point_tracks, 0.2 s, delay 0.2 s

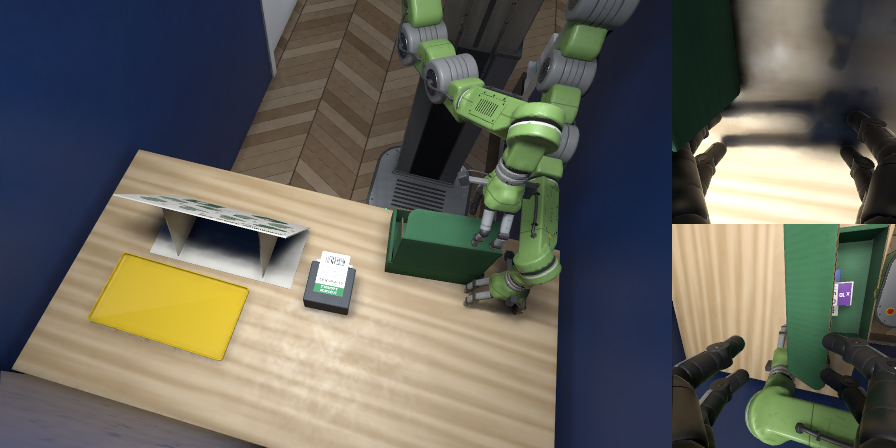R 311 5 866, -7 64 77, 16 -75 64, 70, tips 18 -43 146, 18 43 145, -18 43 145, -18 -43 146. L 421 208 1110, -6 48 87, 98 18 -3, 115, tips 19 66 147, 18 -65 147, -18 -65 147, -18 65 147. Base. Camera 1101, 2 -43 -90
0: (503.8, 185.5, 0.774)
1: (483.5, 242.2, 0.838)
2: (480.8, 210.1, 0.895)
3: (0.018, -0.043, 0.146)
4: (0.018, 0.043, 0.145)
5: (-0.018, 0.043, 0.145)
6: (-0.018, -0.043, 0.146)
10: (509.6, 284.1, 1.005)
11: (515.2, 304.2, 1.108)
12: (465.7, 295.2, 1.112)
13: (0.019, 0.066, 0.147)
14: (0.018, -0.065, 0.147)
15: (-0.018, -0.065, 0.147)
16: (-0.018, 0.065, 0.147)
base: (0.000, 0.000, 0.000)

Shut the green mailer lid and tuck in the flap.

0: (496.2, 195.0, 0.804)
1: (477.2, 247.8, 0.872)
2: (475.5, 215.7, 0.926)
10: (509.6, 283.4, 1.005)
11: (515.2, 303.6, 1.108)
12: (465.7, 294.6, 1.111)
14: (0.018, -0.066, 0.147)
16: (-0.018, 0.066, 0.147)
